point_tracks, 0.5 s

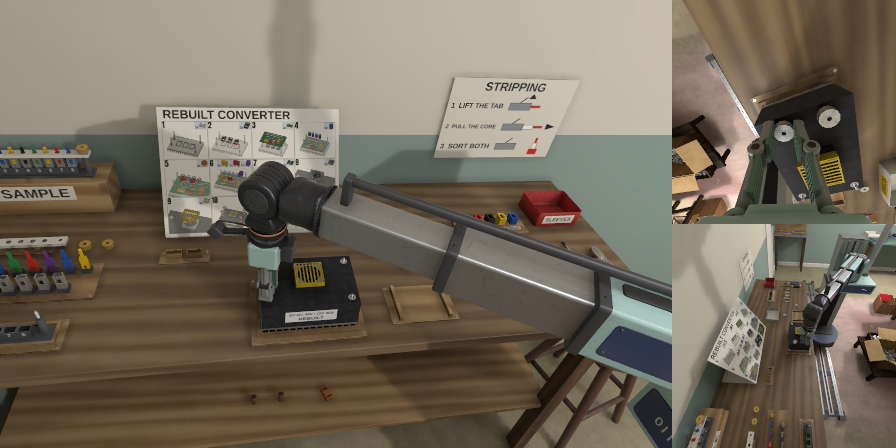R -128 119 848, -9 76 64, 16 -63 76, 23. Base. Camera 753, 9 -76 -64
0: (266.9, 239.3, 0.771)
1: (264.3, 294.6, 0.831)
2: (270.5, 277.9, 0.864)
base: (0.000, 0.000, 0.000)

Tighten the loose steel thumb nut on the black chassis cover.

0: (266.8, 238.8, 0.770)
1: (265.0, 297.5, 0.825)
2: (269.6, 274.4, 0.869)
